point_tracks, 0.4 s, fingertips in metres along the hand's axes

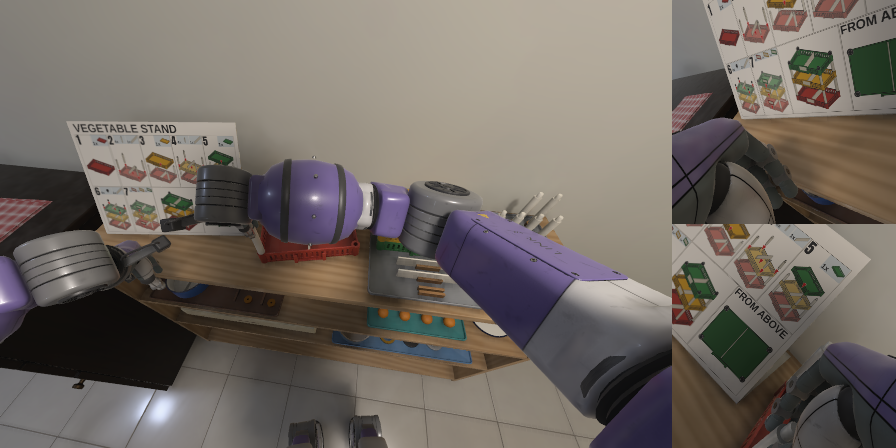R -191 10 506, -3 62 78, -26 -76 60, 9, tips 15 34 124, 25 57 126, 6 59 125, -10 43 56. L -374 111 470, 0 65 76, 70 54 -46, 27, tips 15 -26 124, 24 -68 125, 6 -67 125, -10 -41 66. Base. Head -4 50. Camera 529, 0 -64 -76
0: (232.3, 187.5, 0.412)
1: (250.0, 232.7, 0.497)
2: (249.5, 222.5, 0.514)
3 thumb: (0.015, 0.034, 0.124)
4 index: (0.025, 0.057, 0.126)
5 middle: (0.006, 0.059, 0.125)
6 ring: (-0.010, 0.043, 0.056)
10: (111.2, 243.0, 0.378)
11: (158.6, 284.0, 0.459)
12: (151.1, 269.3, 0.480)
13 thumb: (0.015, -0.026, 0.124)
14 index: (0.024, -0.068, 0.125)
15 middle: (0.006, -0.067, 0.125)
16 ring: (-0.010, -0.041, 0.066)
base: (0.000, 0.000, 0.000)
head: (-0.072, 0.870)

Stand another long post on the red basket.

0: (232.4, 188.0, 0.412)
1: (250.2, 235.0, 0.494)
2: (249.5, 220.9, 0.518)
3 thumb: (0.015, 0.026, 0.124)
4 index: (0.024, 0.066, 0.125)
5 middle: (0.006, 0.067, 0.125)
6 ring: (-0.010, 0.042, 0.058)
10: (111.2, 243.0, 0.378)
11: (158.7, 284.0, 0.459)
12: (151.0, 269.2, 0.480)
13 thumb: (0.015, -0.025, 0.124)
14 index: (0.024, -0.067, 0.126)
16 ring: (-0.010, -0.040, 0.066)
head: (-0.071, 0.870)
